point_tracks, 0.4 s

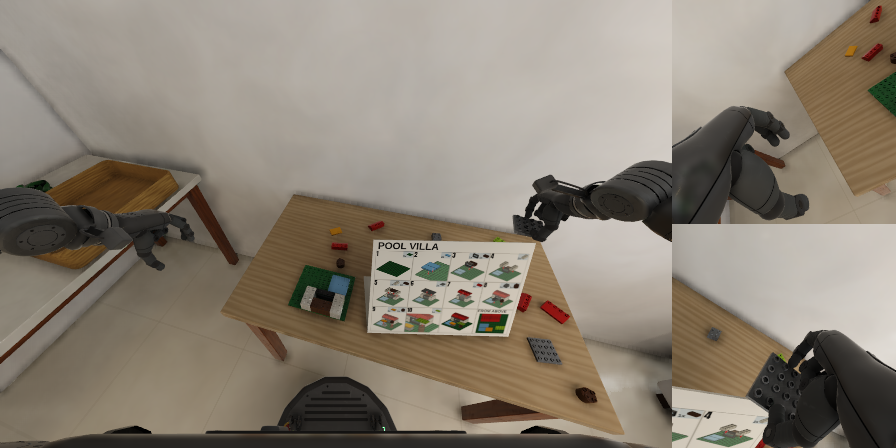R 474 8 549, 0 68 73, 34 -69 64, 32, tips 17 17 108, 15 82 111, 6 45 62, -10 43 56, -22 42 51. L -368 59 507, 0 68 73, -26 71 -66, 68, tips 15 -5 124, 24 -89 126, 6 -88 125, -10 -40 66, -21 -39 60. Base. Head 0 47. Camera 725, 0 -68 -73
0: (565.1, 187.2, 0.461)
1: (530.5, 233.7, 0.533)
2: (526.2, 219.0, 0.566)
3: (0.017, 0.017, 0.108)
4: (0.015, 0.082, 0.111)
5: (0.006, 0.045, 0.062)
6: (-0.010, 0.043, 0.056)
7: (-0.022, 0.042, 0.051)
10: (138.4, 210.6, 0.419)
11: (157.3, 265.0, 0.478)
12: (186.0, 234.4, 0.536)
13: (0.015, -0.005, 0.124)
14: (0.024, -0.089, 0.126)
15: (0.006, -0.088, 0.125)
16: (-0.010, -0.040, 0.066)
17: (-0.021, -0.039, 0.060)
base: (0.000, 0.000, 0.000)
head: (0.000, 0.820)

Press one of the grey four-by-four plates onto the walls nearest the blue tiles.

0: (519.6, 191.6, 0.450)
1: (490.3, 236.2, 0.526)
2: (488.6, 225.3, 0.550)
3: (0.016, 0.028, 0.104)
4: (0.017, 0.067, 0.108)
6: (-0.011, 0.043, 0.055)
7: (-0.021, 0.042, 0.051)
10: (138.2, 210.8, 0.419)
11: (157.0, 265.2, 0.478)
12: (185.8, 234.6, 0.536)
14: (0.024, -0.090, 0.125)
17: (-0.022, -0.039, 0.059)
